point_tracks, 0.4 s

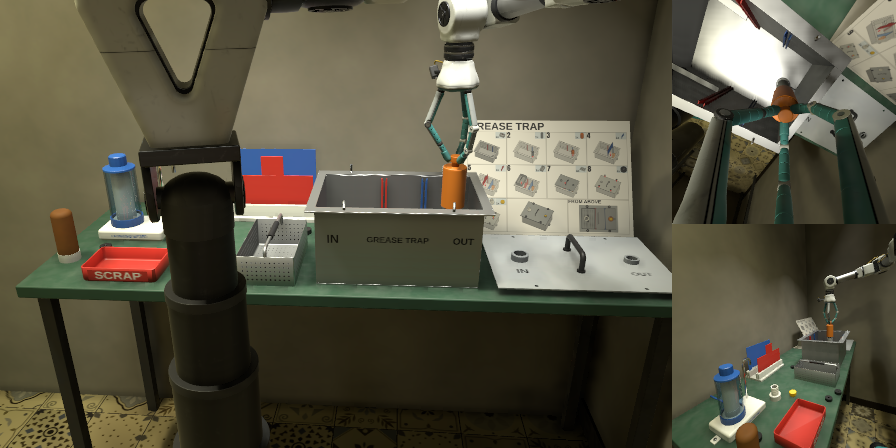R 254 -144 1243, 4 92 38, 100 -2 -6, 17, tips 0 -13 199, 14 9 199, -13 8 199. Base. Camera 610, -1 -92 -39
0: (456.0, 99.7, 1.197)
1: (445.2, 156.2, 1.244)
2: (462.6, 155.7, 1.242)
3: (0.000, -0.013, 0.199)
4: (0.014, 0.009, 0.199)
5: (-0.013, 0.008, 0.199)
base: (0.000, 0.000, 0.000)

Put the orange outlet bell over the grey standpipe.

0: (455.2, 114.0, 1.208)
1: (442.1, 169.5, 1.255)
2: (464.3, 168.9, 1.252)
3: (0.000, 0.012, 0.189)
4: (-0.020, -0.012, 0.181)
5: (0.022, -0.011, 0.181)
